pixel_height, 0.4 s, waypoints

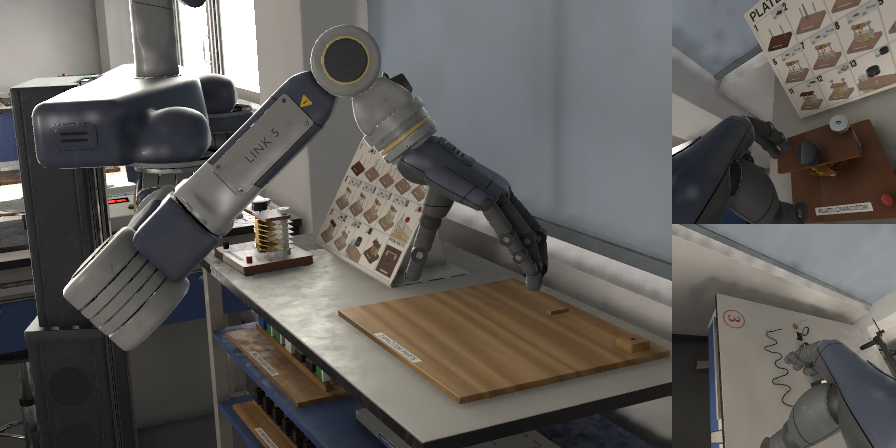R 120 292 962, 0 100 0, 97 0 -24, 96, tips 15 -12 123, 21 106 124, 4 106 125, -13 107 122, -28 104 102. L -241 463 2296, 0 100 0, -71 0 -70, 60, tips 15 -9 125, 24 -84 125, 6 -84 125, -10 -41 65, -22 -39 59. Base. Camera 651, -1 24 97, 100 5 0

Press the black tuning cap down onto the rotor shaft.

R472270360500500499500t500500500 L224185188499489499499t500500500i500500500m500500500r500500500l500500500 B500500500
